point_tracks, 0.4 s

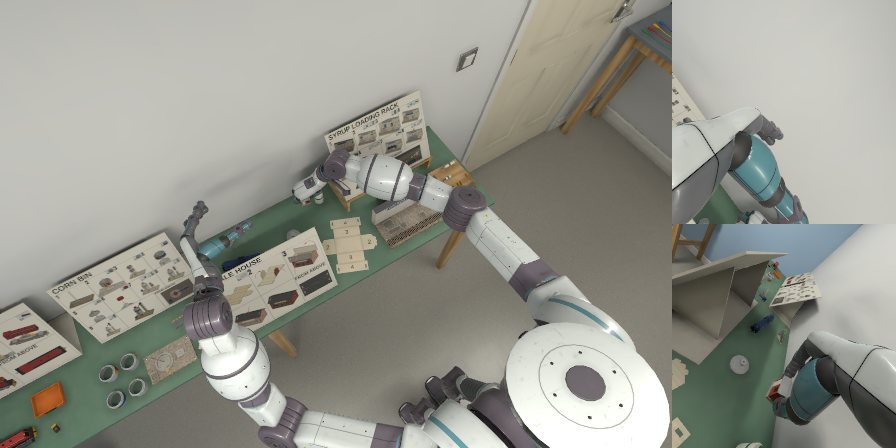R -120 -101 1564, -13 21 97, -92 34 -20, 15, tips 21 34 153, 23 84 154, 9 55 79. L -279 -16 982, 45 -77 46, 88 31 -35, 119, tips 21 14 152, 30 -130 154, 6 -130 154. Base. Camera 2392, -4 -43 -90
0: (306.0, 188.2, 1.447)
1: (308.4, 195.7, 1.567)
2: (300.0, 198.7, 1.560)
3: (0.021, 0.034, 0.153)
4: (0.023, 0.084, 0.154)
5: (0.009, 0.055, 0.079)
10: (191.4, 255.6, 0.927)
11: (244.3, 225.2, 0.958)
12: (199.8, 207.9, 1.006)
13: (0.021, 0.014, 0.152)
14: (0.030, -0.130, 0.154)
15: (0.006, -0.130, 0.154)
base: (0.000, 0.000, 0.000)

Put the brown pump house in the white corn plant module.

0: (324.6, 184.3, 1.407)
1: (322.0, 194.0, 1.524)
2: (317.7, 196.8, 1.518)
3: (0.022, 0.046, 0.151)
4: (0.025, 0.073, 0.152)
5: (0.009, 0.056, 0.078)
10: (191.4, 255.7, 0.927)
11: (244.3, 225.2, 0.958)
12: (199.8, 208.0, 1.006)
13: (0.021, 0.013, 0.152)
